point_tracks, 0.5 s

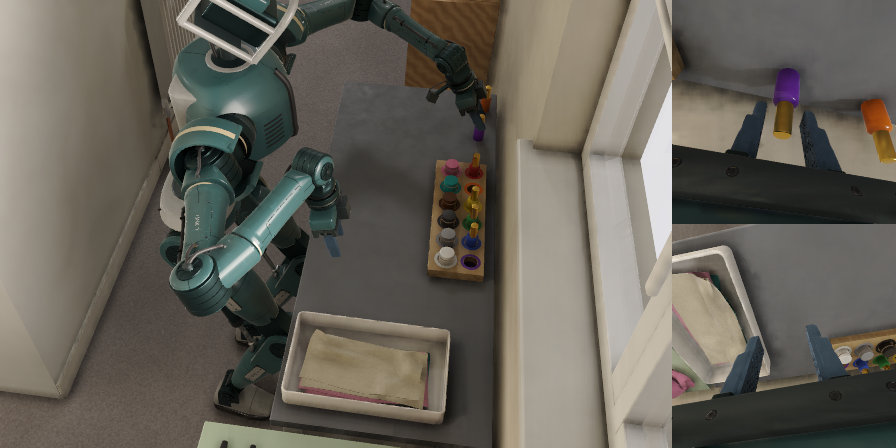R 0 34 1574, 21 67 72, 10 -74 66, 46. L 377 -270 2033, 46 63 63, 13 -75 65, 36. Base. Camera 1399, 0 -67 -75
0: (322.3, 198.9, 1.488)
1: (333.6, 252.4, 1.552)
2: (336.8, 227.6, 1.596)
10: (463.3, 85.4, 1.958)
11: (479.9, 112.3, 2.051)
12: (479.6, 126.6, 2.015)
base: (0.000, 0.000, 0.000)

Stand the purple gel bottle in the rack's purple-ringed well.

0: (322.4, 198.9, 1.488)
1: (333.7, 252.4, 1.552)
2: (336.9, 227.6, 1.596)
10: (463.2, 85.5, 1.957)
11: (479.7, 116.9, 2.039)
12: (479.7, 122.0, 2.026)
